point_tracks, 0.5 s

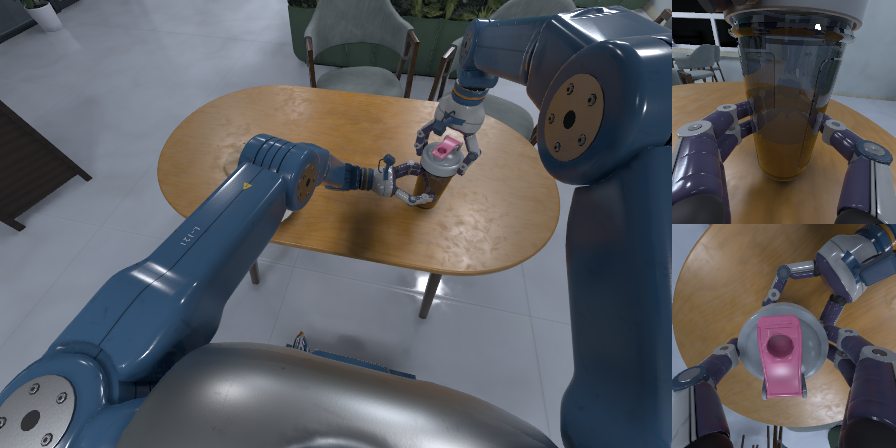R 243 -153 627, 0 56 83, -72 -58 39, 85, tips 0 -53 146, 12 48 147, -12 49 147. L 240 -102 711, 100 9 0, -7 83 -55, 65, tips 0 43 145, 12 -39 146, -12 -38 146. Camera 605, 0 -55 -84
0: (460.3, 109.7, 0.528)
1: (460.8, 167.9, 0.607)
2: (421.2, 146.0, 0.648)
3: (0.000, -0.053, 0.146)
4: (0.012, 0.048, 0.147)
5: (-0.012, 0.049, 0.147)
10: (381.0, 179.8, 0.711)
11: (428.5, 196.6, 0.688)
12: (424.9, 172.1, 0.735)
13: (0.000, 0.043, 0.145)
14: (0.012, -0.039, 0.146)
15: (-0.012, -0.038, 0.146)

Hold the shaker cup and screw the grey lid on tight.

0: (460.2, 108.9, 0.531)
1: (438.1, 169.1, 0.606)
2: (442.3, 143.6, 0.655)
3: (0.000, -0.036, 0.146)
4: (0.012, 0.035, 0.147)
5: (-0.012, 0.035, 0.147)
10: (380.9, 179.9, 0.711)
11: (428.0, 194.4, 0.693)
12: (425.0, 174.2, 0.731)
13: (0.000, 0.006, 0.134)
14: (0.012, -0.007, 0.139)
15: (-0.012, -0.006, 0.138)
